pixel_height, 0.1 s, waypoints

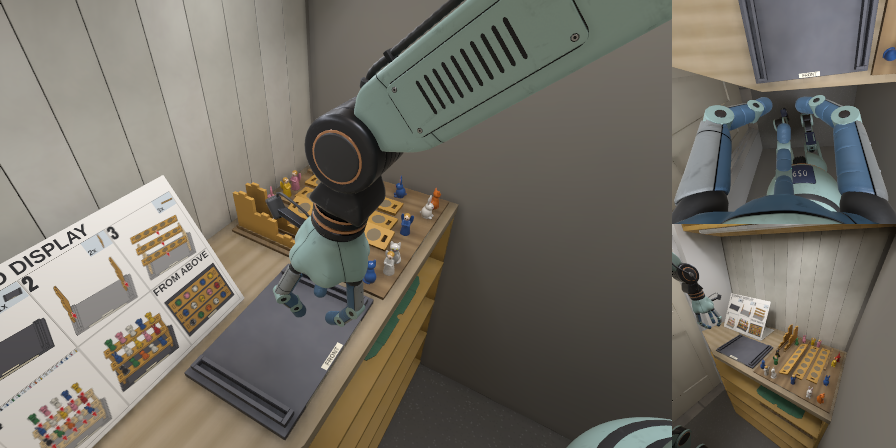R -26 405 339, -18 98 8, 91 14 39, 32, tips 0 -24 147, 21 12 147, -21 12 147. Base. Camera 643, 0 62 78, 100 0 0

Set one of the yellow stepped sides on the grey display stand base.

R316301239500500500499t500500500i500500500m500500500 B510463490
